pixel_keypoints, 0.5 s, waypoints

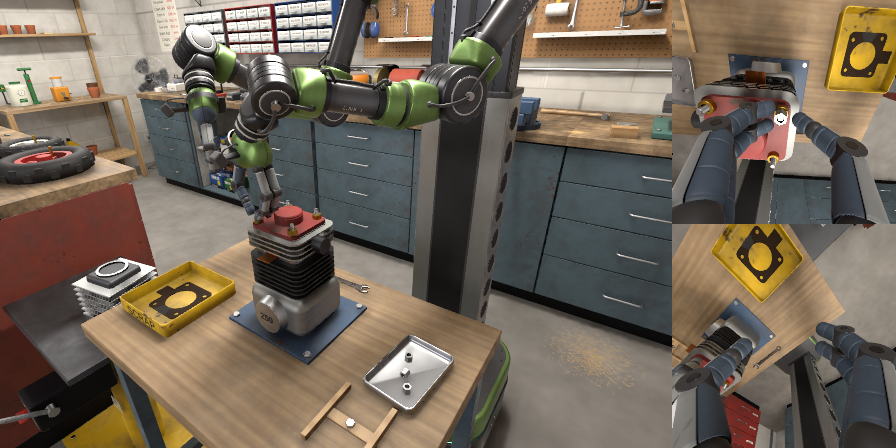R -272 -141 859, 4 90 44, -28 -41 87, 70, tips 0 -45 145, 12 43 147, -12 43 146. L -152 -28 741, 2 91 41, -79 -24 57, 19, tips 0 18 145, 12 -18 147, -12 -18 147. Base. Camera 549, -4 -90 -44

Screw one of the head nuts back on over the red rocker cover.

R367321500377414496377396503t500500500i500500500m500500500 L411385497411477489427478509t500500500i500500500m500501500 B500500500
